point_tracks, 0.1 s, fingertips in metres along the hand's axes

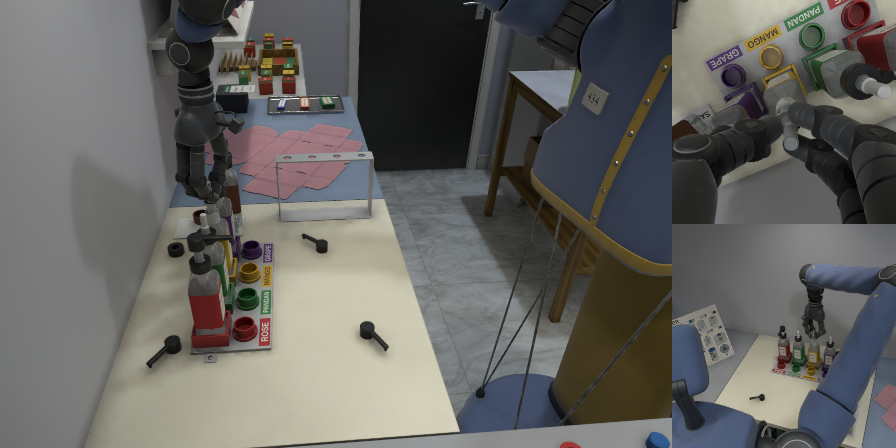R -242 -67 978, -1 84 54, -41 49 -77, 1, tips 0 -12 176, 15 12 178, -15 10 178. Base. Camera 710, 0 -83 -55
0: (200.8, 129.6, 0.913)
1: (212.4, 185.9, 0.986)
2: (205.9, 190.7, 0.970)
3 thumb: (0.000, -0.012, 0.176)
4 index: (0.015, 0.012, 0.178)
5 middle: (-0.015, 0.010, 0.178)
base: (0.000, 0.000, 0.000)

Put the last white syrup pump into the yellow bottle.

0: (201.9, 138.8, 0.924)
1: (213.1, 194.0, 0.996)
2: (207.0, 198.6, 0.981)
3 thumb: (0.000, -0.010, 0.175)
4 index: (0.015, 0.010, 0.177)
5 middle: (-0.015, 0.008, 0.177)
